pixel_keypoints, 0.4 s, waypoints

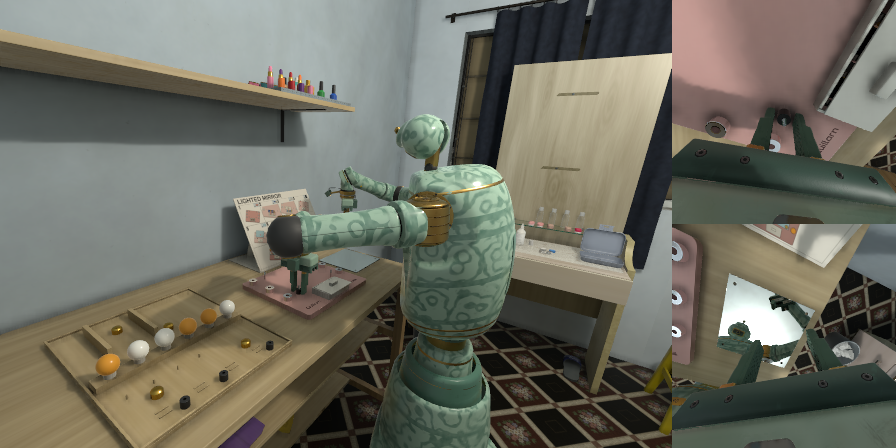R 42 2 1385, -5 96 27, 0 -27 96, 61. L -119 207 999, -5 97 25, 89 16 -43, 27. Base. Camera 500, 5 -97 -26

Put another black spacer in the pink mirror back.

R510459500 L463539498469596496455589501 B500500500
